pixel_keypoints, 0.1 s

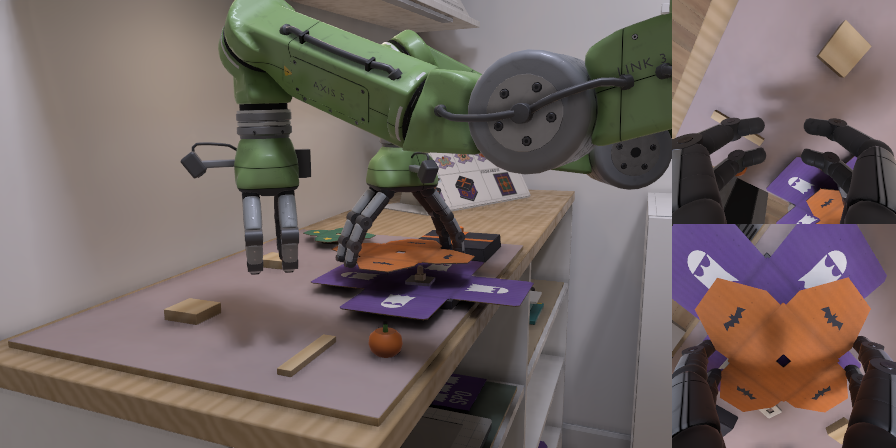R 90 40 873, 1 98 20, -94 7 -34, 126, tips 18 -81 142, 18 82 142, -18 80 143, -18 -82 142. L -74 51 711, 3 98 18, -15 -18 97, 38, tips 19 27 130, 18 -27 130, -18 -27 131, -18 27 130. Base. Camera 1124, -2 -98 -18

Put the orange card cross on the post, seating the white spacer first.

R580419480626541482532557480t500501500i500498500m500497501r500503501 L430408500433556503436577497t500500500i500500500m500500500r500500500 B500500500
